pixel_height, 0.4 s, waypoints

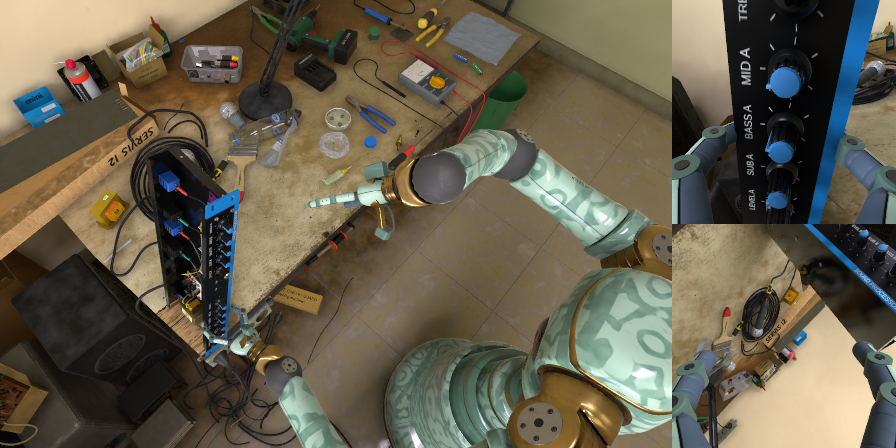R 12 525 316, -77 62 13, -61 -67 -41, 78, tips 0 -45 96, 0 44 97. L -204 765 208, -79 -4 61, 58 30 76, 43, tips 0 29 96, 0 -25 97. Camera 892, 3 88 47, 100 -3 0

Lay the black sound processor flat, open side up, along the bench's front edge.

R305201390527484505499t500500500i500500500 L218312125495500504485t500466487i500544469
